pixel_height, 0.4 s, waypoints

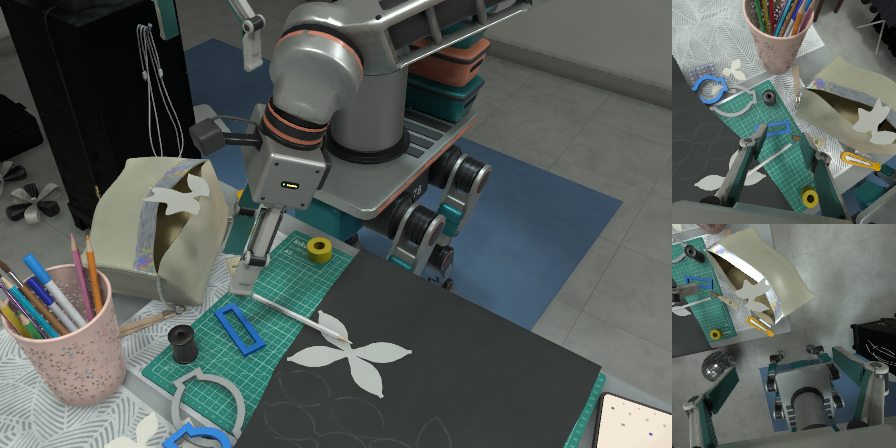R -170 395 803, 0 100 0, -81 0 59, 144. L -110 517 525, -37 93 -8, -24 -1 97, 56. Camera 619, 0 66 75, 100 0 0

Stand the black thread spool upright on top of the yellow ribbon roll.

R209051224500500500501 L188302091497510508500
